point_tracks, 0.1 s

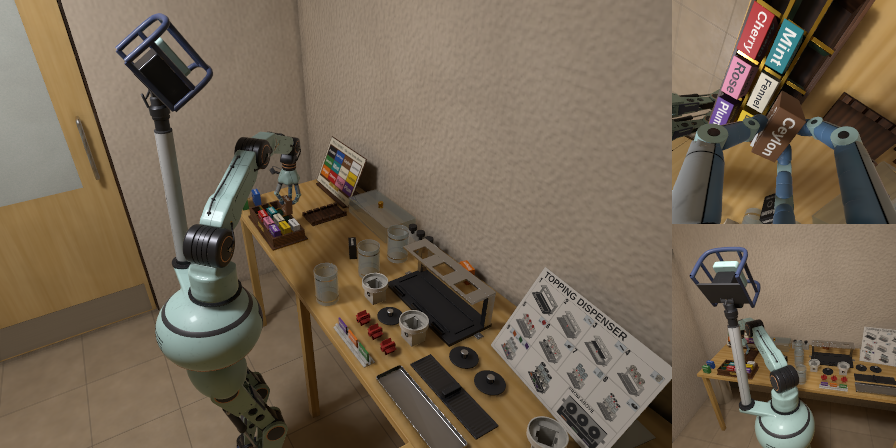R -206 -103 2061, -5 88 48, 88 -18 44, 31, tips 0 -29 147, 17 11 145, -18 11 145. Base. Camera 1130, -5 -85 -53
0: (288.0, 174.0, 2.003)
1: (282.3, 200.4, 2.050)
2: (293.2, 198.5, 2.072)
3: (0.000, -0.029, 0.147)
4: (0.017, 0.011, 0.145)
5: (-0.018, 0.011, 0.145)
base: (0.000, 0.000, 0.000)

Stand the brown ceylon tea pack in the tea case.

0: (287.5, 177.8, 2.015)
1: (284.0, 203.7, 2.065)
2: (291.6, 202.2, 2.081)
3: (0.000, -0.018, 0.143)
4: (0.015, 0.002, 0.143)
5: (-0.018, 0.005, 0.144)
